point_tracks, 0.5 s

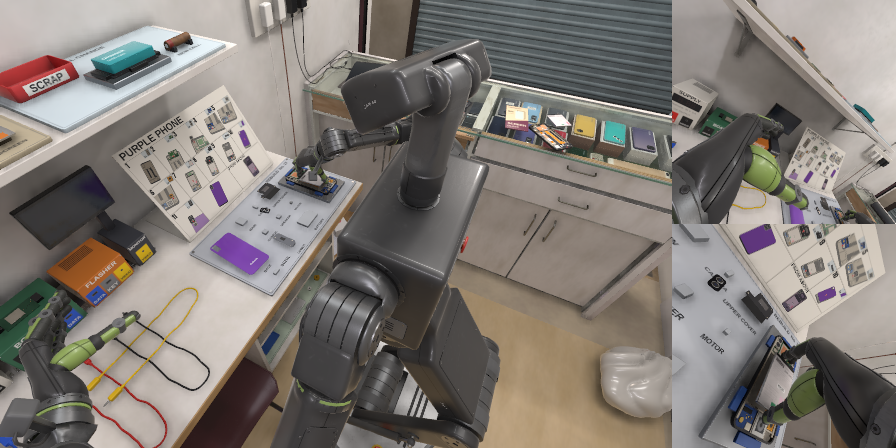R -78 -158 1120, 14 43 89, -89 -35 30, 84, tips 15 -3 125, 23 96 127, 6 95 125, -10 41 59, -21 40 54. L -365 128 513, 19 -61 77, 97 22 -7, 96, tips 15 12 123, 21 -106 124, 4 -106 125, -13 -107 122, -28 -104 102. Base. Camera 773, -1 -66 -75
0: (303.3, 153.0, 1.013)
1: (325.1, 180.0, 1.104)
2: (297.9, 170.5, 1.136)
3: (0.015, -0.003, 0.125)
4: (0.023, 0.096, 0.127)
5: (0.006, 0.095, 0.125)
6: (-0.010, 0.041, 0.059)
7: (-0.021, 0.040, 0.054)
10: (22.4, 385.3, 0.420)
11: (129.7, 317.0, 0.509)
12: (58.8, 298.8, 0.517)
13: (0.015, 0.012, 0.123)
14: (0.021, -0.106, 0.124)
15: (0.004, -0.106, 0.125)
16: (-0.013, -0.107, 0.122)
17: (-0.028, -0.104, 0.102)
base: (0.000, 0.000, 0.000)

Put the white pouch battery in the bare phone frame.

0: (303.1, 155.5, 1.018)
1: (323.2, 181.2, 1.112)
2: (299.9, 173.3, 1.139)
3: (0.015, 0.000, 0.126)
4: (0.023, 0.097, 0.126)
6: (-0.010, 0.041, 0.060)
10: (22.2, 385.5, 0.420)
11: (129.6, 317.1, 0.509)
12: (58.7, 298.8, 0.517)
